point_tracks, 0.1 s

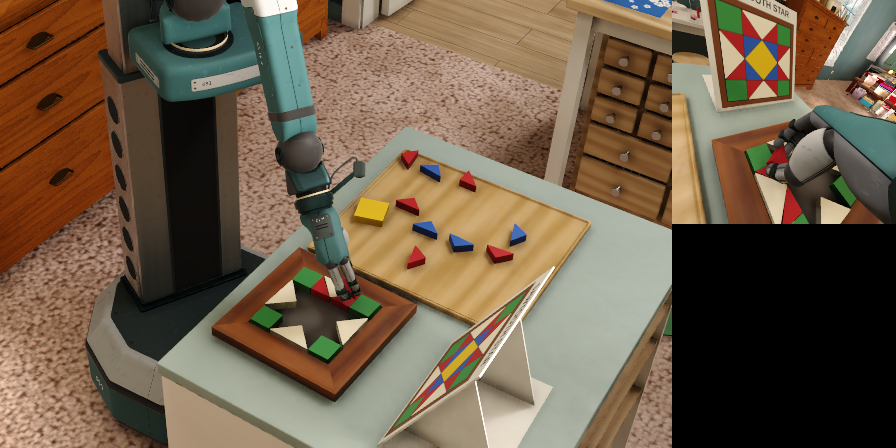R 24 98 1853, 31 72 62, 5 64 -77, 25, tips 15 26 124, 24 66 126, 6 67 125. Base. Camera 1352, 4 -76 -65
0: (326.7, 229.9, 1.779)
1: (348.4, 272.5, 1.871)
2: (349.9, 290.5, 1.836)
3: (0.015, 0.026, 0.124)
4: (0.024, 0.066, 0.126)
5: (0.006, 0.067, 0.125)
base: (0.000, 0.000, 0.000)

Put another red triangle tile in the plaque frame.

0: (300.9, 243.0, 1.761)
1: (326.2, 287.7, 1.847)
2: (324.8, 304.8, 1.815)
3: (0.015, 0.028, 0.124)
4: (0.024, 0.065, 0.125)
5: (0.006, 0.065, 0.125)
